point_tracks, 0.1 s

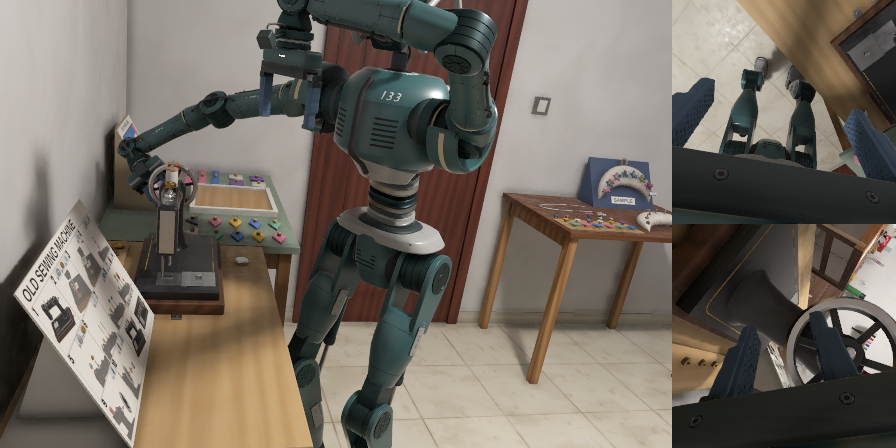R -485 -74 1587, 59 70 -41, 77 -63 2, 43. L -93 -200 1046, -13 94 32, -73 -31 61, 110. Base. Camera 641, 13 -94 -32
0: (143.8, 168.5, 1.636)
1: (154.2, 203.7, 1.586)
2: (171.6, 189.6, 1.588)
10: (291.9, 47.9, 1.008)
11: (262.2, 108.7, 1.086)
12: (309.8, 121.9, 1.007)
base: (0.000, 0.000, 0.000)

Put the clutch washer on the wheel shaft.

0: (140.1, 169.2, 1.623)
1: (150.8, 206.4, 1.582)
2: (169.7, 193.8, 1.590)
10: (292.0, 48.0, 1.008)
11: (262.3, 108.7, 1.086)
12: (309.9, 122.0, 1.006)
